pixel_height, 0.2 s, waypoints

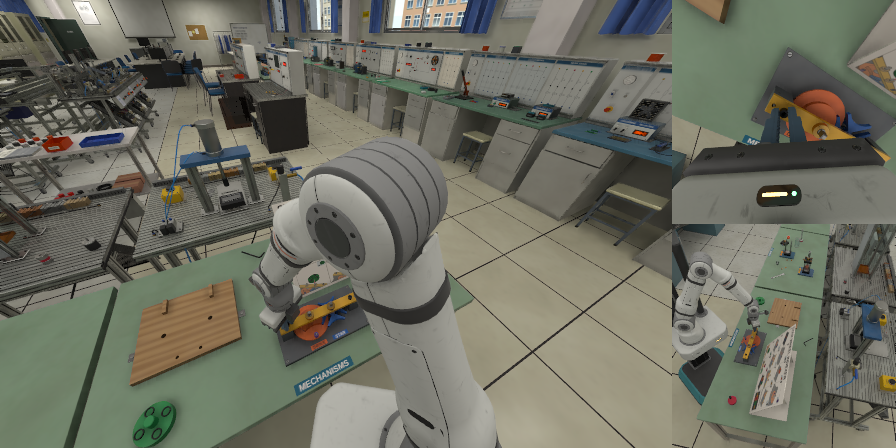R -139 633 302, 0 100 1, 49 -1 87, 12. Base. Camera 715, 0 65 76, 100 0 0

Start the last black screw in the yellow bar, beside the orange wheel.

R286323081499500500510 B500500500
